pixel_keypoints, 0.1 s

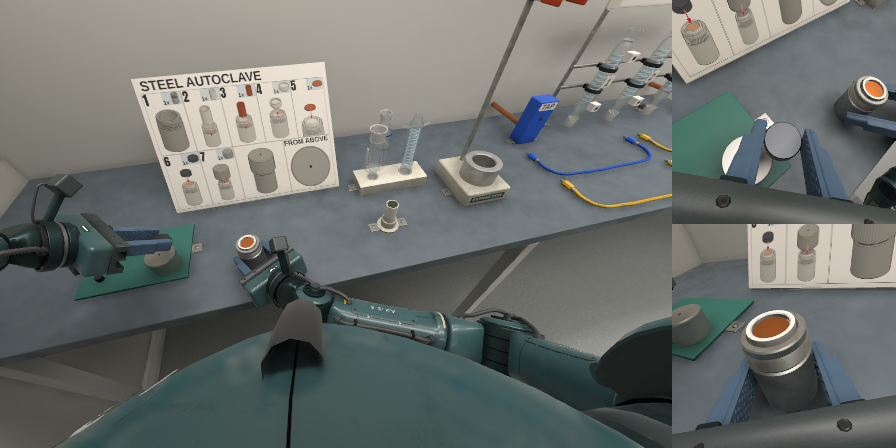R -176 63 553, -66 -33 68, 73 -52 45, 49. L -327 28 484, 42 0 91, 81 45 -38, 33. Base. Head -7 49. Camera 492, 0 -65 -76

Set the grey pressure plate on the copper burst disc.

R445585499403556502428532494 L268519495355523495343504491 B500500500
